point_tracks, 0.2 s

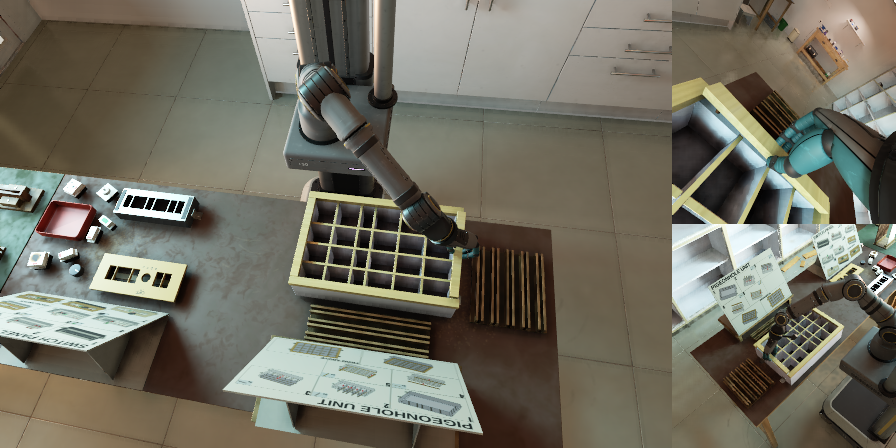R 295 66 1038, 8 47 88, 98 12 -15, 15, tips 14 25 105, 17 52 105, 4 53 106. Base. Camera 1079, -8 -47 -88
0: (467.6, 227.9, 0.932)
1: (450.4, 249.8, 1.040)
2: (465.5, 251.6, 1.035)
3: (0.014, 0.025, 0.105)
4: (0.017, 0.052, 0.105)
5: (0.004, 0.053, 0.106)
base: (0.000, 0.000, 0.000)

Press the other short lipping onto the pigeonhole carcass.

0: (466.9, 227.9, 0.933)
1: (453.6, 250.3, 1.040)
2: (462.2, 251.3, 1.037)
3: (0.014, 0.037, 0.101)
4: (0.017, 0.044, 0.103)
5: (0.004, 0.048, 0.103)
